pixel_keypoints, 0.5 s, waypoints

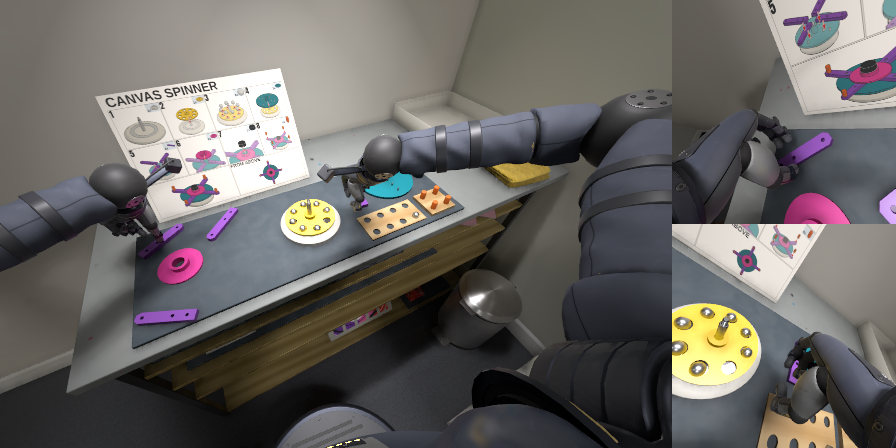R 40 -56 650, 0 67 74, -29 -71 64, 12, tips 17 28 107, 17 66 108, 7 43 74, -10 41 65, -22 40 58. L -438 23 598, 0 68 74, 88 36 -33, 32, tips 15 -23 125, 24 -70 126, 6 -70 125, -10 -40 66, -21 -39 59. Base. Camera 1357, 0 -68 -74

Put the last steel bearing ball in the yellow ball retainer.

R592414520582475521577467512t500500500i500499500m500500500r500500501l500499501 L285456500324520498308506502t500501500i500500500m500499500r500500500l500500500 B500500500
